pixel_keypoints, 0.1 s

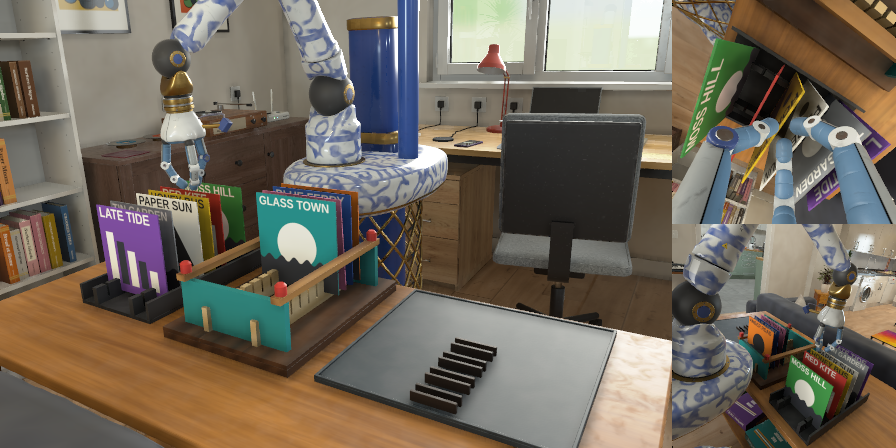R -306 -90 1229, 7 94 34, -52 32 -79, 15, tips 0 -15 147, 14 8 147, -14 8 146. Base. Camera 502, -4 -95 -30

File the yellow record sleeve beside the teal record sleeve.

R333355516350434518335442514i499500500m500501500 B500500500
